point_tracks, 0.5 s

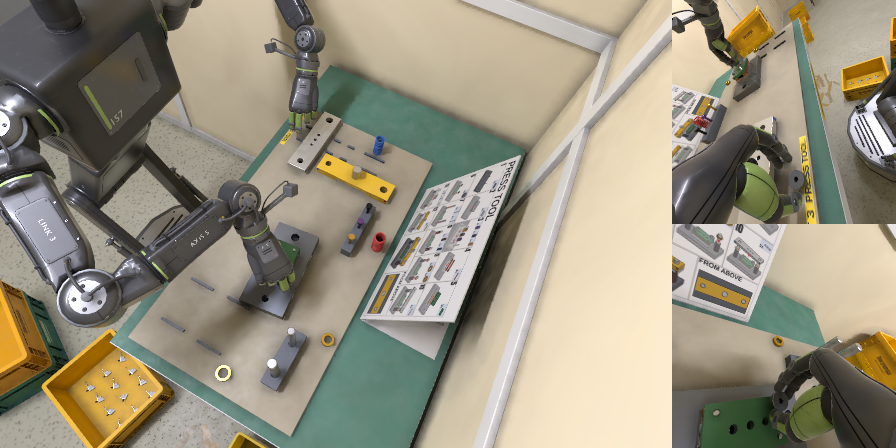R -125 114 929, -6 47 88, 55 75 -36, 19, tips 14 29 124, 23 63 125, 5 62 126, -10 43 56, -22 42 51. L -109 -297 1197, -7 46 89, 13 -88 46, 36, tips 15 -21 125, 24 -72 126, 6 -72 125, -10 -40 66, -21 -39 60. Base. Camera 972, 7 -46 -88
0: (275.4, 252.3, 0.823)
1: (274.7, 267.1, 0.936)
2: (283.3, 280.9, 0.922)
3: (0.014, 0.029, 0.124)
4: (0.023, 0.063, 0.125)
5: (0.005, 0.062, 0.126)
6: (-0.010, 0.043, 0.056)
7: (-0.022, 0.042, 0.051)
10: (296.7, 88.8, 1.091)
11: (298.9, 112.5, 1.210)
12: (295.6, 127.3, 1.184)
13: (0.015, -0.021, 0.125)
14: (0.024, -0.072, 0.126)
15: (0.006, -0.072, 0.125)
16: (-0.010, -0.040, 0.066)
17: (-0.021, -0.039, 0.060)
base: (0.000, 0.000, 0.000)

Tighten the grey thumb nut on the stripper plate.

0: (276.1, 251.6, 0.824)
1: (273.0, 263.1, 0.940)
2: (286.1, 283.8, 0.919)
3: (0.015, 0.020, 0.124)
4: (0.024, 0.072, 0.125)
5: (0.006, 0.075, 0.125)
6: (-0.010, 0.042, 0.061)
7: (-0.022, 0.040, 0.055)
10: (296.8, 88.8, 1.091)
11: (299.0, 112.5, 1.211)
12: (295.8, 127.3, 1.185)
13: (0.016, -0.021, 0.125)
14: (0.024, -0.073, 0.126)
16: (-0.010, -0.040, 0.065)
